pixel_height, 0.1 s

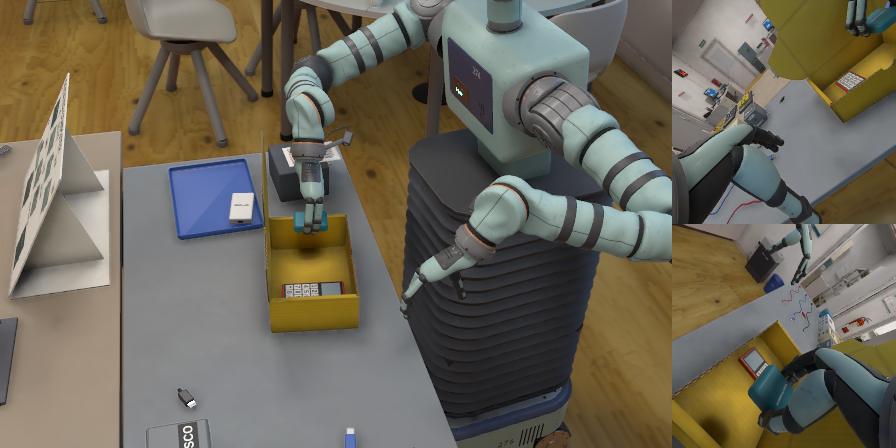R -47 908 1179, -12 99 1, 8 2 -100, 42, tips 13 11 104, 18 66 105, 3 66 105. L 157 883 934, 0 100 0, 94 0 34, 81, tips 13 10 103, 18 -89 104, 3 -89 105. Base. Camera 1025, 0 61 79, 100 0 0

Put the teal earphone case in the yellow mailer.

R309222118499500500485t501517497i500489498m500493498 L433300142 B500500500
